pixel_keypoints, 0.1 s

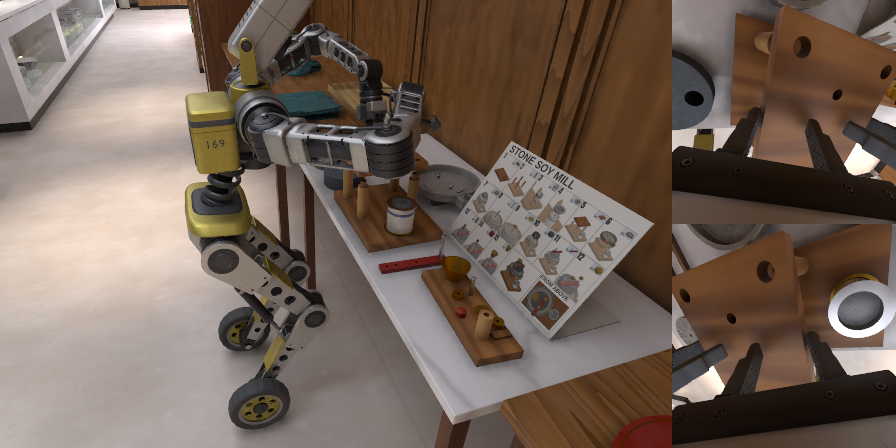R 152 -174 1198, -11 61 78, 26 78 -57, 54. L 115 -237 1301, 9 97 22, 28 19 -94, 55. Base. Camera 697, 1 -84 -54

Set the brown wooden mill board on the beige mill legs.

R562352505548387504556413511 L535319495543380492535381487 B500500500
